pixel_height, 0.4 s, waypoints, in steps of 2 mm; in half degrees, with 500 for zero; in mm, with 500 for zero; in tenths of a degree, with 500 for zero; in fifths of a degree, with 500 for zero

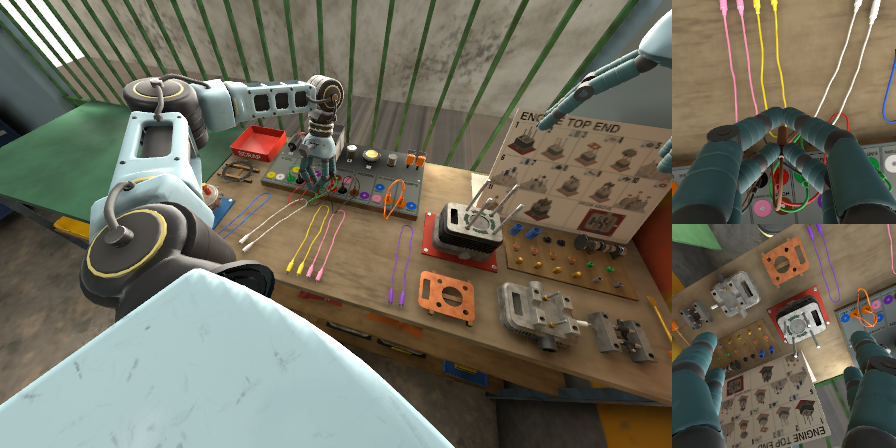R 354 172 272, 0 100 0, -74 0 68, 112, tips 19 -66 131, 19 66 131, -19 66 131, -19 -66 131. L -57 452 472, -14 94 -30, -91 0 41, 0, tips 19 5 132, 19 -7 133, -19 -11 131, -19 7 131. Base. Head 43 54. Camera 1401, 0 81 59, 100 0 0

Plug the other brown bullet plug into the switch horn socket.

R606132614500500500500 L331161474557488478500t500493497i500513494m500509497r500493497 B500500500 E498499
